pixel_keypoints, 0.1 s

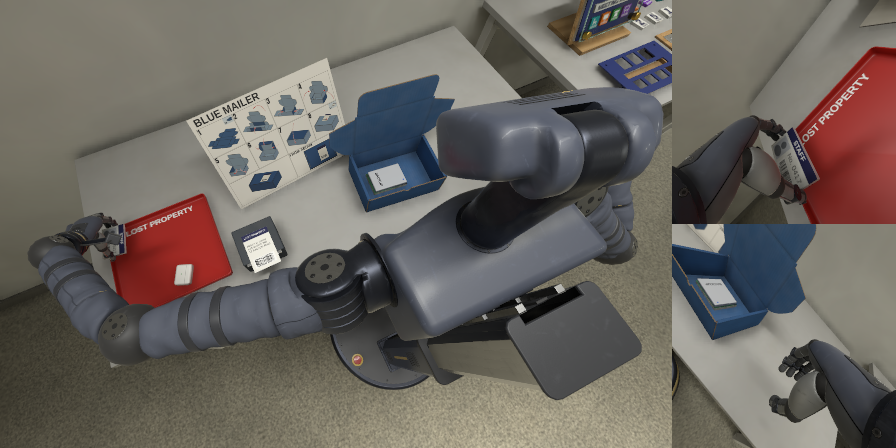R 502 -227 862, 1 38 92, -69 -67 28, 38, tips 15 20 124, 21 73 125, 4 73 125, -12 74 122, -27 76 109. L -624 46 844, -13 41 90, 29 88 -36, 86, tips 15 4 125, 24 -97 126, 6 -97 125, -11 -42 56, -22 -41 51. Base. Camera 880, -1 -38 -92

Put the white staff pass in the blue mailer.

R701334500685389499665369501t501500500i500500499m500499500l500500500 L261492499286542503286497497t500489501i500506501m500505500r500500500l501500500
